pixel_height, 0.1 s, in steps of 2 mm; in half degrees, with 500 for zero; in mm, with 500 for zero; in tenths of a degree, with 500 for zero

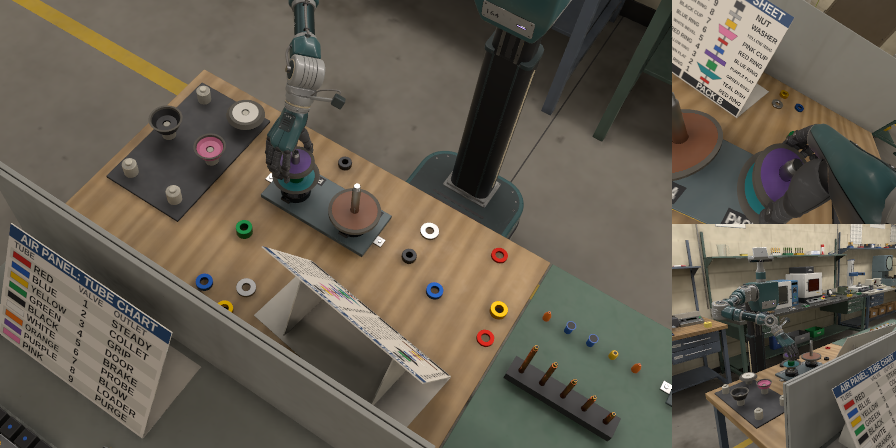R -37 1524 1098, 16 98 -10, -58 1 -81, 84, tips 15 -5 125, 21 95 127, 3 94 125, -13 90 122, -28 92 108. Base. Camera 2506, 3 85 52, 100 -4 0

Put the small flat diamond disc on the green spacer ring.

R296166483490501487485t501512502i500496500m501490499r500498500 B500500500
